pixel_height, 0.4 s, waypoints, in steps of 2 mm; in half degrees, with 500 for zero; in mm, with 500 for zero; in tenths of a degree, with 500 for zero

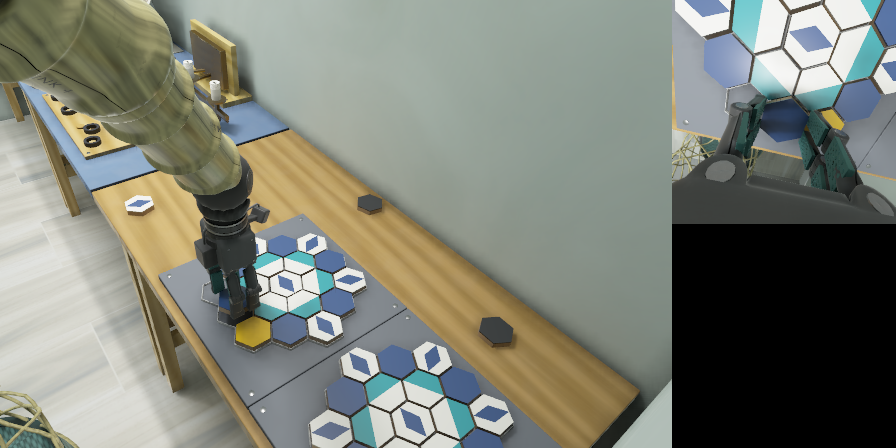R -135 627 562, 1 100 0, 61 0 -79, 55. Base. Camera 1488, 4 64 77, 100 -6 0

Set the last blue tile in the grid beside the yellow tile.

R232294430500499501498 B500500500
